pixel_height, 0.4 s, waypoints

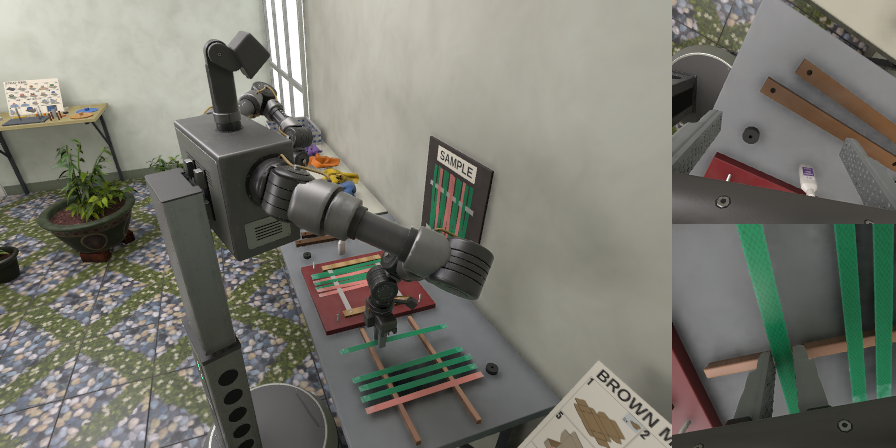R 102 849 782, 0 100 1, 31 0 -95, 18. L -162 731 1381, 0 100 0, 82 0 57, 110. Base. Camera 908, -1 51 86, 100 3 0

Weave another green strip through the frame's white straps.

R346305075500501500499 L300206177500500500500 B500500500
